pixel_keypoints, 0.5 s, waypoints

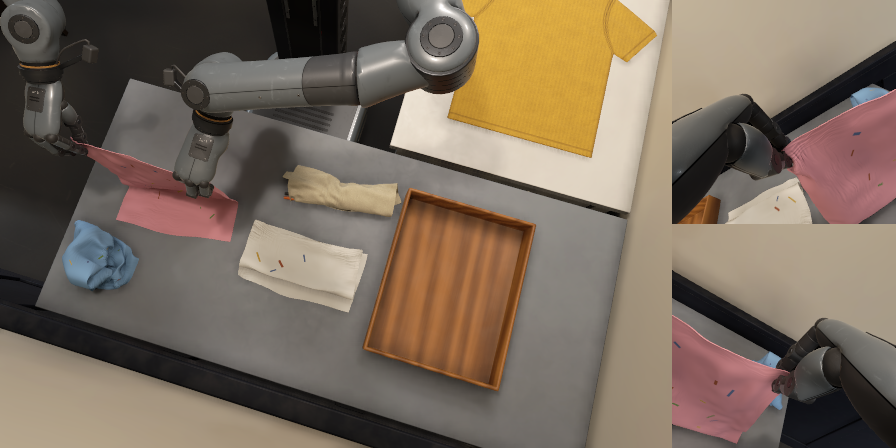R -483 -146 936, 12 41 91, -30 88 -36, 0, tips 17 39 124, 24 52 125, 6 47 125, -13 47 121. L -263 -80 927, -18 33 93, 29 -89 37, 0, tips 13 -42 123, 24 -48 124, 6 -51 125, -13 -48 121. Base. Camera 1165, 0 -20 -98

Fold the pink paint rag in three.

R203325500t504529487i498482492m500492496r500500500 L353390500361428500357441500t506476489i499516493m500508496r500500500 B500500500
